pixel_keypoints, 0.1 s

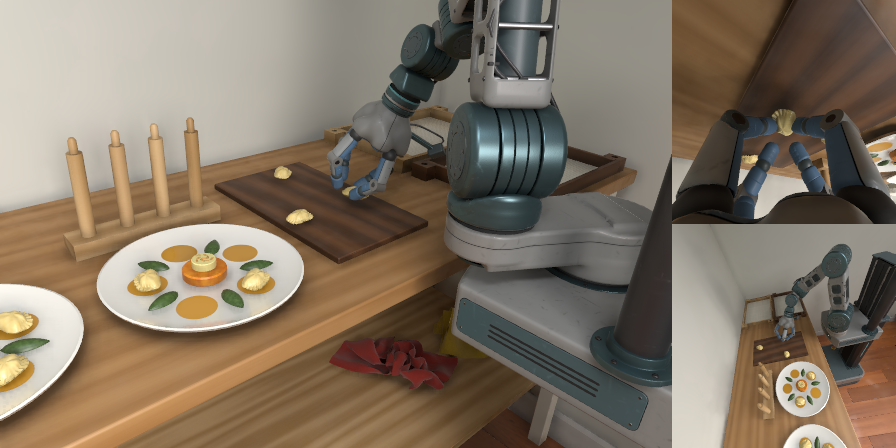R 24 -74 995, -47 73 49, -77 -7 -63, 30, tips 0 -25 156, 26 0 156, 0 23 156, -24 0 156. Base. Camera 435, 4 -89 -45

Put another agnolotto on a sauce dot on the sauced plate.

R540338482514425479495421480t500501500i498500499m500500500r500500500 B500500500
